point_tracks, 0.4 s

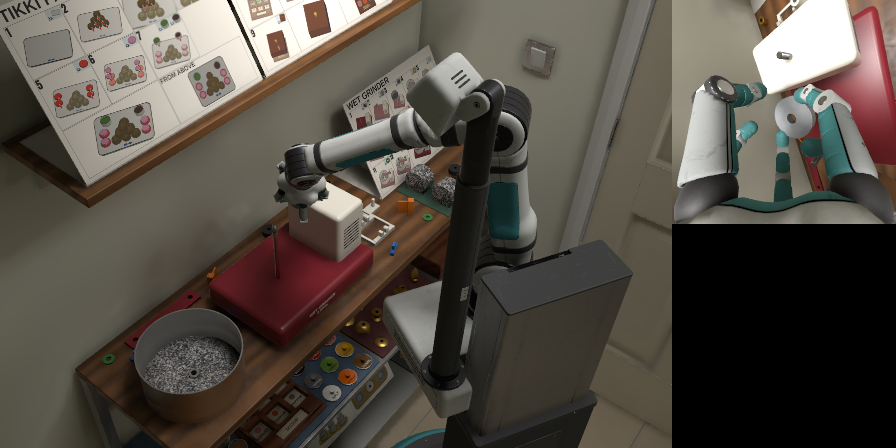R -82 -73 1772, -7 18 98, -51 84 -19, 54, tips 0 -45 147, 32 -11 152, 16 22 108, -21 25 151, -42 -14 146. Base. Camera 2286, 0 -74 -68
0: (300.9, 179.6, 1.655)
1: (307.8, 178.7, 1.779)
2: (291.2, 205.0, 1.765)
3: (0.000, -0.045, 0.147)
4: (0.032, -0.011, 0.152)
5: (0.016, 0.022, 0.108)
6: (-0.021, 0.025, 0.151)
7: (-0.042, -0.014, 0.146)
base: (0.000, 0.000, 0.000)

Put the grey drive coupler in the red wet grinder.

0: (285.4, 188.2, 1.626)
1: (291.8, 189.3, 1.749)
2: (278.2, 210.8, 1.738)
4: (0.022, -0.006, 0.149)
6: (-0.013, 0.018, 0.148)
7: (-0.043, -0.014, 0.147)
